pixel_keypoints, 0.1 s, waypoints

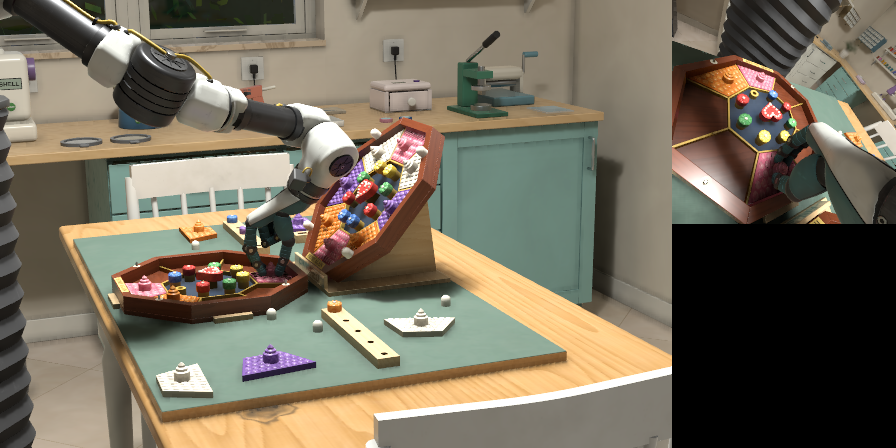R -109 72 1855, 2 97 23, -94 -6 32, 13, tips 15 32 124, 24 58 126, 6 61 125, -10 43 56, -22 42 51. Base. Camera 1331, -2 -97 -24

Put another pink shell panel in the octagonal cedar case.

R432454500446561499422558500t500492500i500509500m500508500r500500501l501499500 B501500500
